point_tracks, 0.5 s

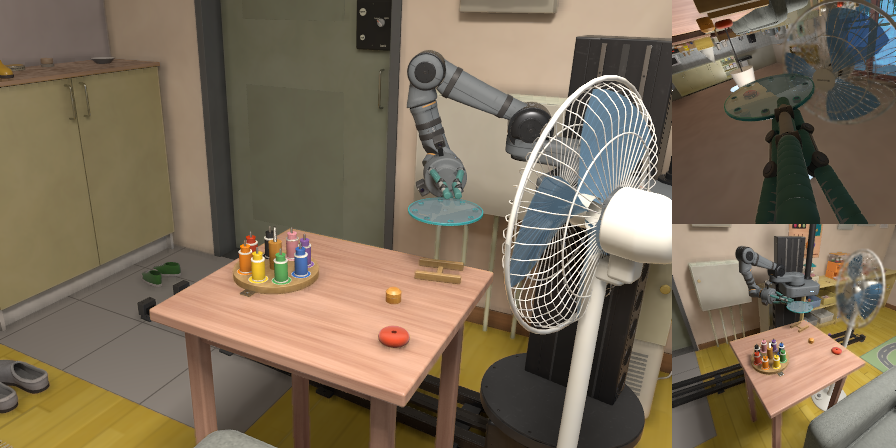R 250 -57 1286, -7 36 -93, 87 48 12, 11. Base. Camera 550, 0 -93 -36
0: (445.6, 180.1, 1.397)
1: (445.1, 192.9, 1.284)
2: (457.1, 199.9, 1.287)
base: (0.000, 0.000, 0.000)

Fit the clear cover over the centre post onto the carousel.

0: (445.7, 180.1, 1.397)
1: (447.3, 193.9, 1.284)
2: (455.1, 198.5, 1.287)
base: (0.012, -0.060, 0.000)
